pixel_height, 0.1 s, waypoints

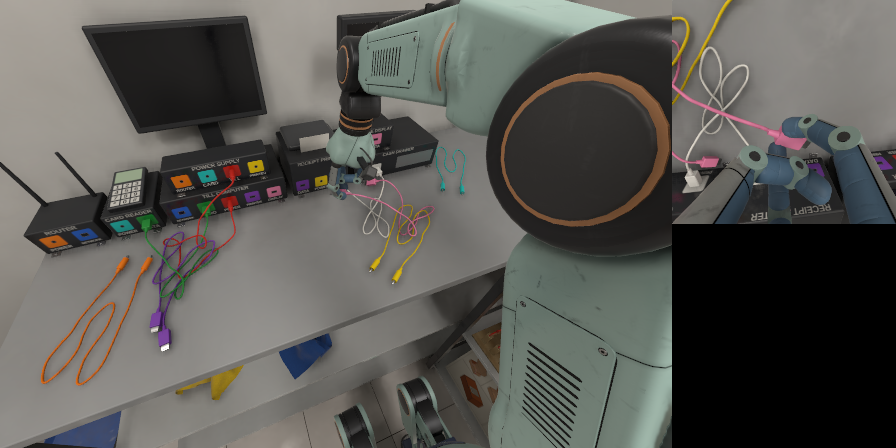R 17 376 452, -11 99 2, -97 -11 21, 22, tips 0 29 102, 13 -1 144, -15 1 145. Base. Head -21 47. Camera 490, 0 73 68, 100 0 0

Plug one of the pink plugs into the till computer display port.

R311199115500506501485t500500500i476498487m525497486 B500499500 E503500
